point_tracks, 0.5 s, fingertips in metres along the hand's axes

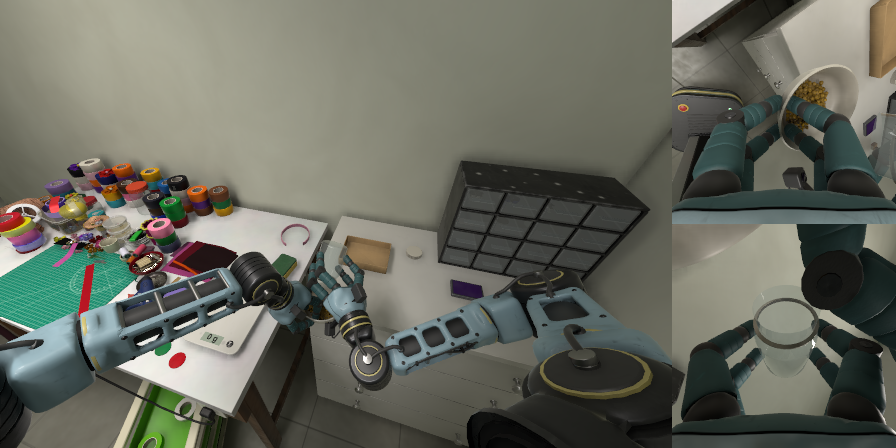R -11 91 581, -32 -66 68, -82 -16 -55, 51, tips 18 -32 130, 19 35 131, -19 36 131, -19 -31 131. L -67 209 597, 29 54 79, 67 -71 24, 0, tips 18 8 130, 19 -7 130, -19 -7 131, -19 8 131. Camera 643, 0 -78 -62
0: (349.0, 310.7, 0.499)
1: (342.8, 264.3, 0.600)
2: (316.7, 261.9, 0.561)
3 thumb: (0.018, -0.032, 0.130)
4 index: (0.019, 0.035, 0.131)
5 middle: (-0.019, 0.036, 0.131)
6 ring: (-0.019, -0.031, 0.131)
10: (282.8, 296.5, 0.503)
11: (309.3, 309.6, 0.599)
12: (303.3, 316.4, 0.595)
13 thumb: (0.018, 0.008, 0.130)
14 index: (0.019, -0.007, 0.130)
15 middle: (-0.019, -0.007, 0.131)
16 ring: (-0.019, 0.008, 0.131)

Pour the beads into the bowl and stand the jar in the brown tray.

0: (353.5, 300.2, 0.506)
1: (342.9, 264.6, 0.617)
2: (325.4, 257.3, 0.586)
3 thumb: (0.018, -0.010, 0.124)
4 index: (0.019, -0.001, 0.120)
5 middle: (-0.019, 0.001, 0.120)
6 ring: (-0.019, 0.003, 0.119)
10: (282.7, 296.4, 0.503)
11: (309.3, 309.4, 0.599)
12: (303.3, 316.2, 0.595)
13 thumb: (0.019, -0.011, 0.120)
14 index: (0.017, 0.021, 0.112)
15 middle: (-0.021, 0.021, 0.113)
16 ring: (-0.021, -0.021, 0.111)
